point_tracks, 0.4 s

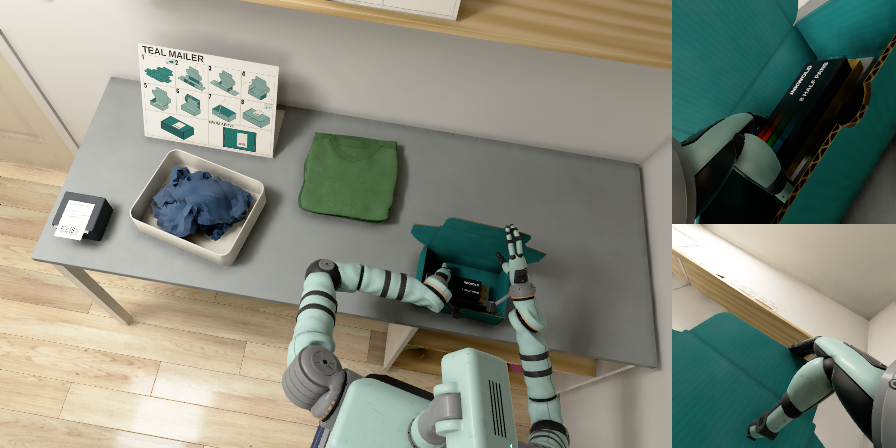R 428 47 1390, -21 -75 63, 0 -64 -77, 81, tips 13 -14 101, 18 100 99, 3 96 102. L 297 181 1579, -4 41 91, -46 80 -38, 81, tips 13 15 101, 18 -93 102, 4 -94 102. Base. Camera 1496, 5 -43 -90
0: (522.4, 279.4, 1.315)
1: (497.8, 253.0, 1.429)
2: (507.0, 228.8, 1.351)
3: (0.013, -0.014, 0.101)
4: (0.018, 0.100, 0.099)
5: (0.003, 0.096, 0.102)
10: (446.5, 271.4, 1.470)
11: (430.3, 299.9, 1.560)
12: (443.6, 270.6, 1.598)
13: (0.013, 0.015, 0.101)
14: (0.018, -0.093, 0.102)
15: (0.004, -0.094, 0.102)
base: (0.000, 0.000, 0.000)

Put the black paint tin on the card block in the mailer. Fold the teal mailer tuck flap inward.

0: (516.7, 296.4, 1.329)
1: (492.7, 269.2, 1.444)
2: (501.5, 246.0, 1.367)
4: (0.018, 0.087, 0.103)
5: (0.003, 0.091, 0.104)
10: (445.7, 271.8, 1.478)
11: (429.6, 300.5, 1.566)
12: (442.3, 272.1, 1.606)
13: (0.013, 0.008, 0.103)
14: (0.018, -0.089, 0.103)
15: (0.004, -0.093, 0.102)
